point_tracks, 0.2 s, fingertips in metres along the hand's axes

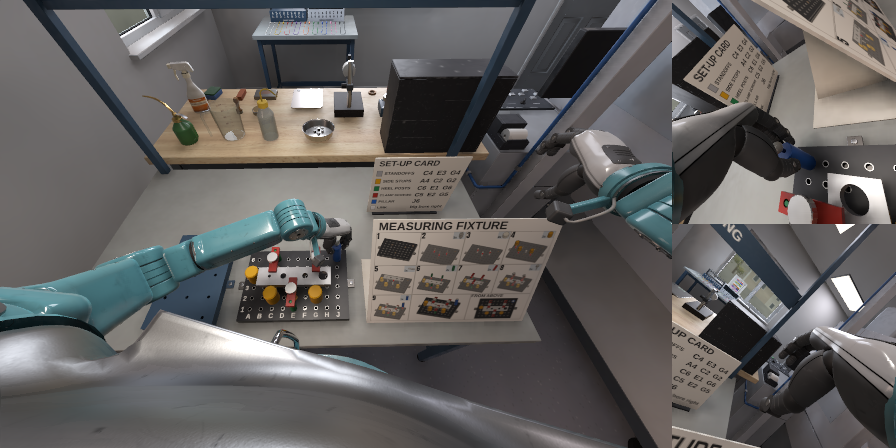R 378 -94 412, 14 6 99, 20 -98 3, 65, tips 15 6 125, 24 87 125, 7 87 126. L 3 66 657, 0 60 80, -78 50 -37, 20, tips 15 -28 124, 24 -62 126, 7 -64 126. Base. Head 14 53. Camera 659, 0 -60 -80
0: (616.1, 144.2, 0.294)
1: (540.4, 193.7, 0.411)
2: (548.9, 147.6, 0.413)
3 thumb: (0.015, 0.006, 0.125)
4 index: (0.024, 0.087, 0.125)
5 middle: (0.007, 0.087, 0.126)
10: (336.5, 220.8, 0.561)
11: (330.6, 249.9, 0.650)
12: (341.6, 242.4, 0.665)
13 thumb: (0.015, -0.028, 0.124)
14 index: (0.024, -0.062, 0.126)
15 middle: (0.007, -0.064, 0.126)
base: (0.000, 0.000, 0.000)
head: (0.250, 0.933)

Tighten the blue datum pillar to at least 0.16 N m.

0: (616.4, 144.1, 0.293)
1: (540.4, 193.8, 0.411)
2: (549.1, 147.4, 0.413)
4 index: (0.024, 0.086, 0.125)
10: (336.6, 221.2, 0.562)
11: (332.1, 247.7, 0.655)
12: (340.1, 245.5, 0.660)
13 thumb: (0.016, -0.043, 0.121)
14 index: (0.023, -0.058, 0.124)
15 middle: (0.007, -0.060, 0.124)
